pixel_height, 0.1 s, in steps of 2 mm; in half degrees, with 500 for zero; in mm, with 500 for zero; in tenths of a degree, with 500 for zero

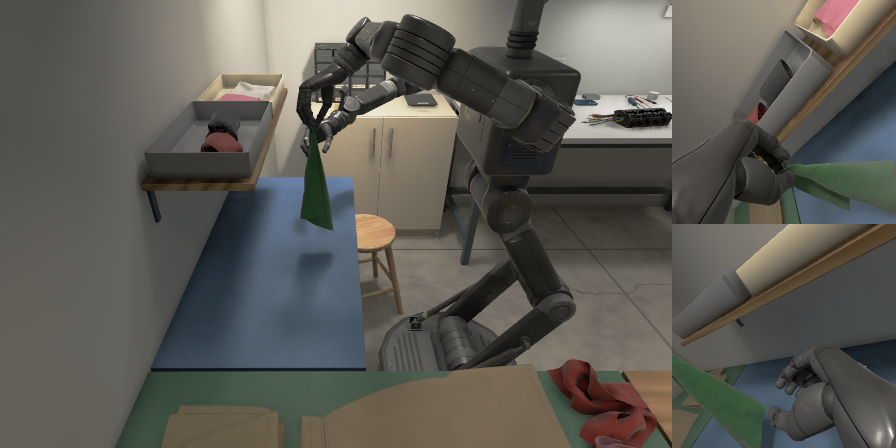R -55 498 1171, 5 36 -93, -100 0 -5, 22, tips 15 28 124, 21 65 125, 4 66 125, -13 66 122, -28 68 109. L -53 346 969, -8 95 -30, 99 10 5, 0, tips 15 -43 123, 21 -57 125, 5 -54 125, -13 -51 121, -28 -53 109. Base. Camera 1538, 0 55 84, 100 0 0

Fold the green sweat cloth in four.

R317148520t500501500i500500500m500500500r500500500l500499500 L313122596t501492496i499506497m500502499r500500500l500500500 B500500500
